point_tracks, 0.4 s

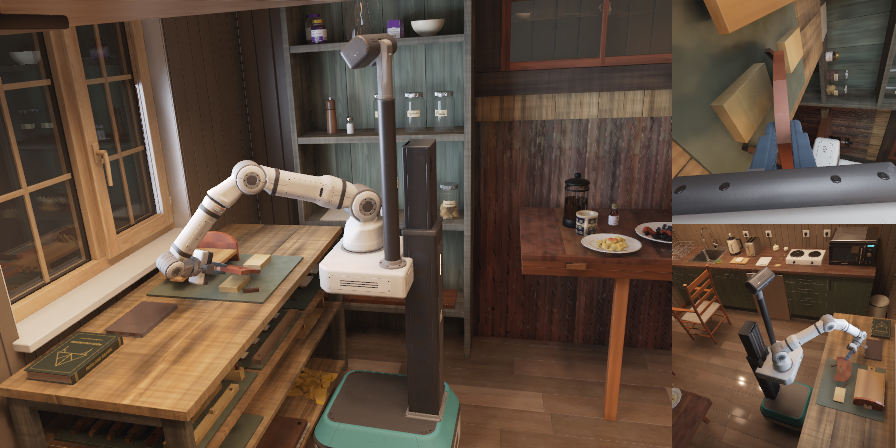R -398 156 1993, 57 12 82, 18 -98 2, 14. Base. Camera 839, -7 -95 -31
0: (194.6, 265.9, 1.895)
1: (220.1, 272.6, 1.993)
2: (221.8, 263.1, 1.993)
base: (0.000, 0.000, 0.000)

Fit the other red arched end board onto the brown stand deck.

0: (197.5, 262.2, 1.880)
1: (218.7, 265.4, 1.989)
2: (220.2, 259.9, 1.988)
